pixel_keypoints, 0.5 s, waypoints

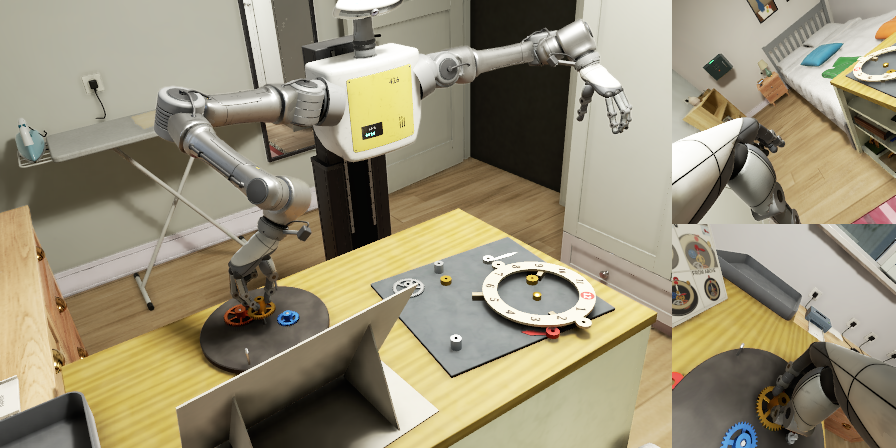R -163 161 1177, 12 87 48, -90 29 -31, 12, tips 16 33 134, 26 60 135, 7 63 136, -11 46 60. L 693 -269 1482, 11 87 48, -49 -37 79, 104, tips 9 10 133, 25 -112 135, 7 -113 135, -11 -113 131. Base. Camera 762, -11 -87 -48

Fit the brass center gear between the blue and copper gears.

R412548505428616503419622507t497516495i498493498m500491495r500499501 L764281500 B500500500
